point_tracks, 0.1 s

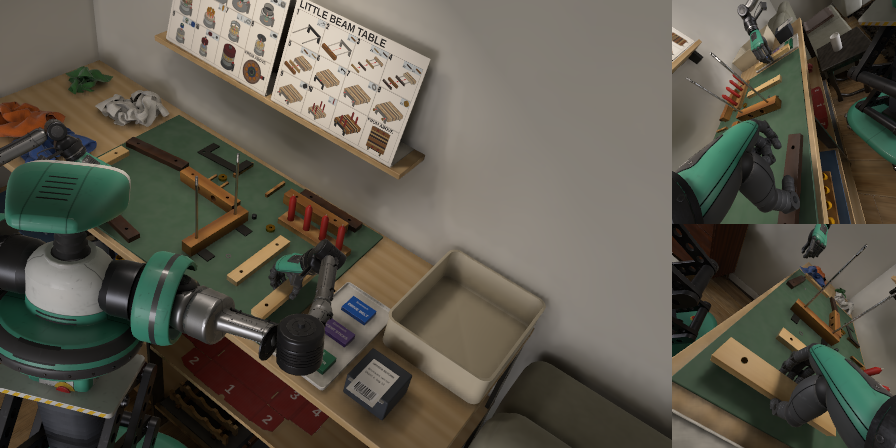R -135 174 1788, -14 73 67, -80 -48 36, 33, tips 15 23 124, 21 70 125, 4 71 125, -12 70 122, -27 68 109. L -652 -64 1864, -14 73 67, -96 -26 8, 26, tips 16 -18 106, 16 -76 108, 6 -43 74, -10 -40 66, -21 -39 60. Base. Camera 2232, 14 -73 -67
0: (288.1, 257.4, 1.708)
1: (291.5, 294.4, 1.779)
2: (276.0, 284.1, 1.797)
3: (0.015, 0.023, 0.124)
4: (0.021, 0.070, 0.125)
5: (0.004, 0.071, 0.125)
6: (-0.012, 0.070, 0.122)
7: (-0.027, 0.068, 0.109)
10: (92.5, 165.1, 1.784)
11: (89.0, 197.3, 1.866)
12: (104.8, 201.7, 1.862)
13: (0.016, -0.018, 0.106)
14: (0.016, -0.076, 0.108)
15: (0.006, -0.043, 0.074)
16: (-0.010, -0.040, 0.066)
17: (-0.021, -0.039, 0.060)
base: (0.000, 0.000, 0.000)

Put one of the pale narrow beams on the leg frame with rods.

0: (281.9, 239.2, 1.707)
1: (283.4, 275.5, 1.781)
2: (272.5, 268.3, 1.794)
3: (0.016, 0.049, 0.116)
4: (0.021, 0.057, 0.122)
5: (0.004, 0.065, 0.123)
6: (-0.012, 0.065, 0.121)
10: (92.4, 165.0, 1.784)
11: (88.9, 197.3, 1.866)
12: (104.8, 201.7, 1.863)
13: (0.016, -0.017, 0.106)
17: (-0.021, -0.039, 0.059)
